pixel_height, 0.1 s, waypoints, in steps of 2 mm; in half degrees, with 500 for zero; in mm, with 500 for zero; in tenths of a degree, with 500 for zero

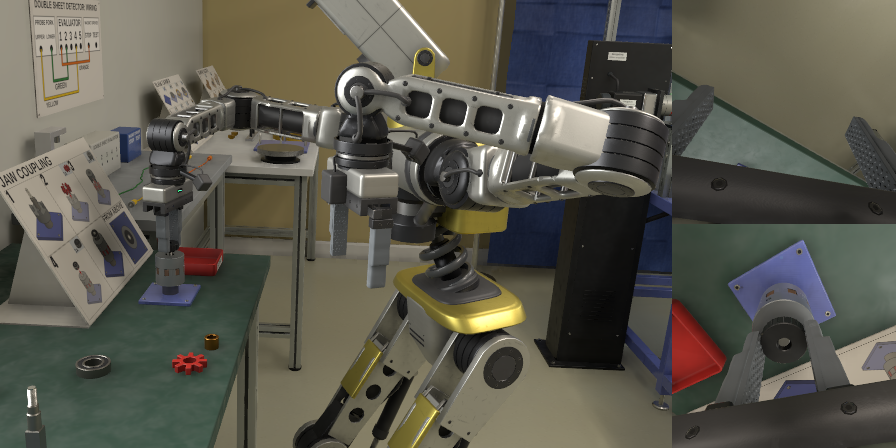R -303 420 1284, 0 100 0, -28 0 -96, 34. L 38 278 811, 0 100 0, 36 0 -93, 110. Base. Camera 1322, 1 28 96, 100 -5 0

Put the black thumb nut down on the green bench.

R169241452500428500466 L355260521 B500500500
